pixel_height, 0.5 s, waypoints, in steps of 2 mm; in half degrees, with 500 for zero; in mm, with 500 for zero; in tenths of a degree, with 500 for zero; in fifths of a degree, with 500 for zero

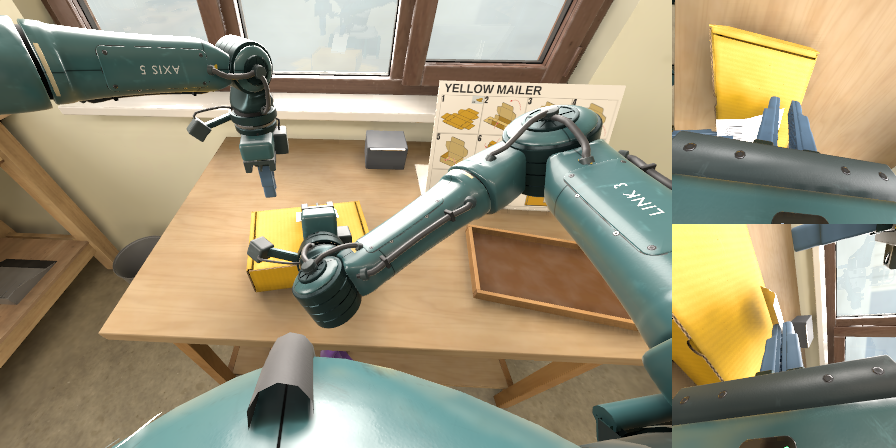R -34 346 351, -12 36 93, -5 -93 35, 0. L -125 326 410, 0 100 0, -15 0 99, 12. Base. Head -8 46. Camera 1257, 0 72 69, 100 0 0

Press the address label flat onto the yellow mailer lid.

R317223447500500500499 L286191459500501500500 B499500500
